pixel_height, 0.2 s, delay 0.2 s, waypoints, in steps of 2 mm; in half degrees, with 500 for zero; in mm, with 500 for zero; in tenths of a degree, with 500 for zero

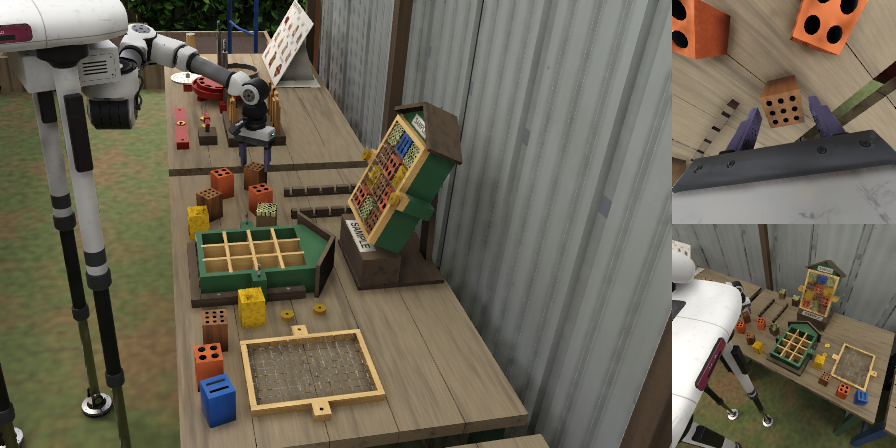R -187 890 1842, 0 100 0, -92 0 40, 67. Base. Camera 1730, 3 51 86, 100 -6 0

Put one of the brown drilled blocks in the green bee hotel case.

R254165417500499500475 B500500500
